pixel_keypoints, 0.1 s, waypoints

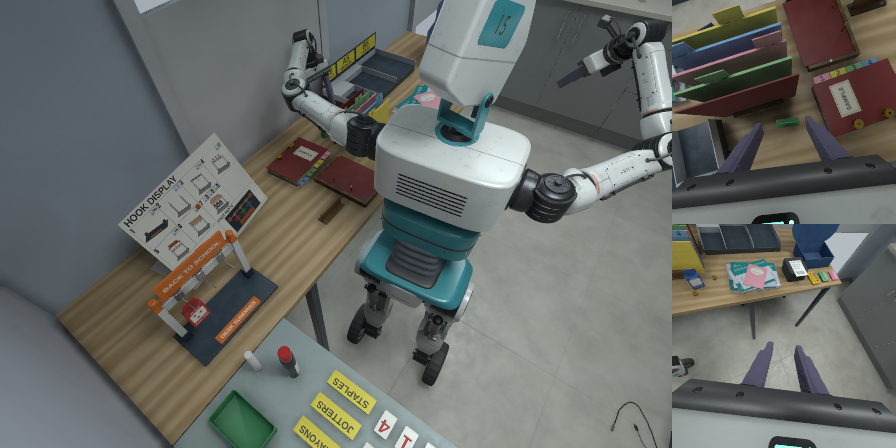R 738 -458 1148, -10 4 99, 89 -44 10, 40. L -46 -476 1469, 29 75 59, -71 58 -39, 78. Base. Camera 1012, -5 -61 -79

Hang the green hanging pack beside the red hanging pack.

R760258500722290500737280500 L478289509478339508496324508 B500500500
